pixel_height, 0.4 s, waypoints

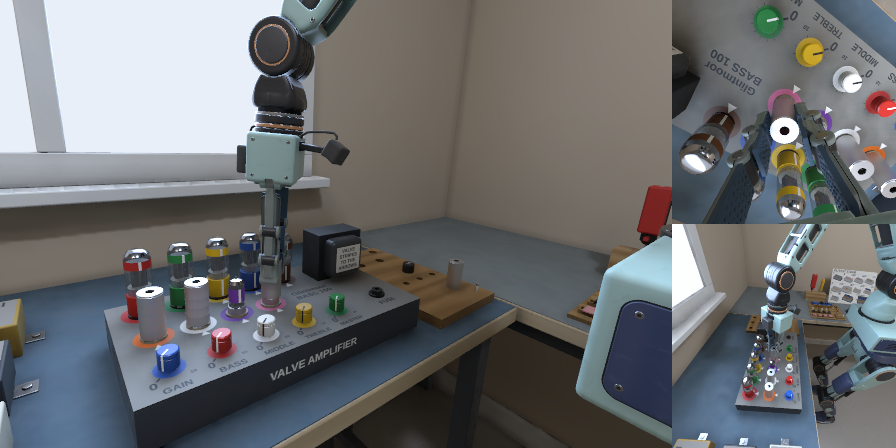R -83 180 467, -4 100 0, -4 -1 -100, 27. Base. Camera 297, 1 24 97, 100 -5 0

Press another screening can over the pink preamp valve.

R269266113500497500487 B500500500
